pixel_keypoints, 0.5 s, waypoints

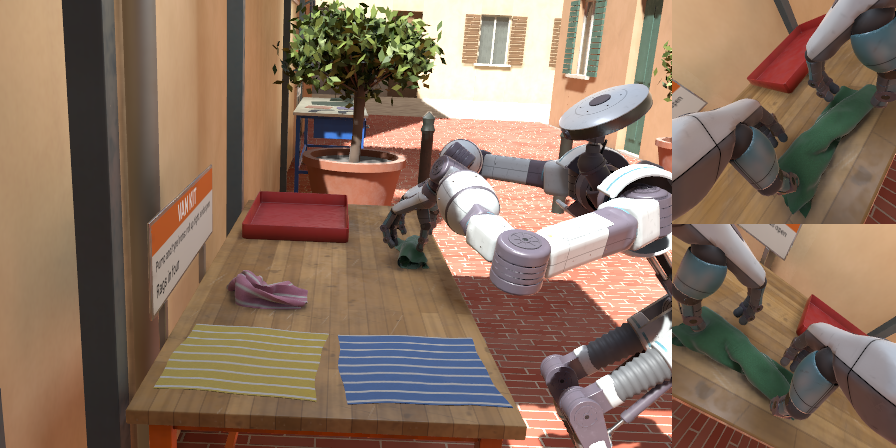R 252 15 2123, -4 97 25, -100 -4 -3, 60, tips 21 18 153, 30 98 155, 6 98 155. L 207 55 1972, -5 97 25, 88 16 -45, 60, tips 22 -18 153, 30 -98 155, 5 -98 155. Base. Camera 1459, 4 -97 -26

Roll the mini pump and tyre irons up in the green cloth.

R581467503590523503565522503t500500500i500500500m500500500 L572480506582543505554535507t500500500i500500500m500500500 B500500500
